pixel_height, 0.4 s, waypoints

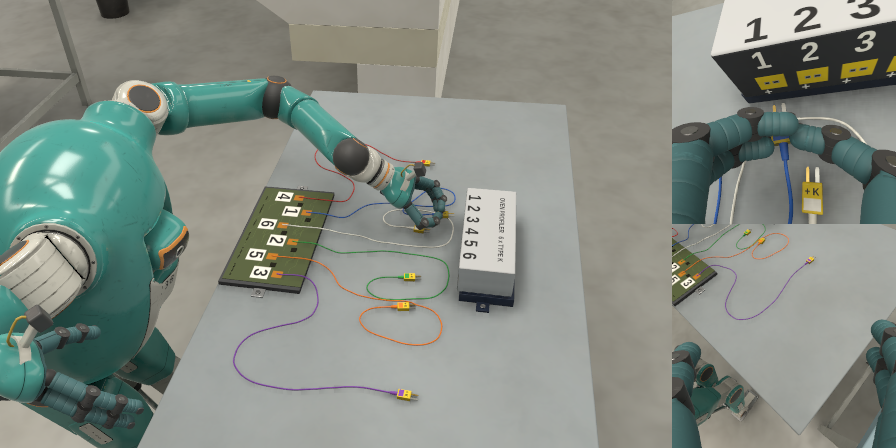R -317 655 536, 64 64 42, 53 3 -85, 126, tips 0 -75 146, 12 74 147, -12 74 147. L 178 881 1109, 79 61 -4, -25 26 -93, 2, tips 0 12 130, 12 1 127, -12 -14 132. Base. Camera 923, -3 63 78, 100 5 0

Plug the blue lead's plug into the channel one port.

R106370268 L441211046500500500498t500493495i500499501m500513494 B500500500
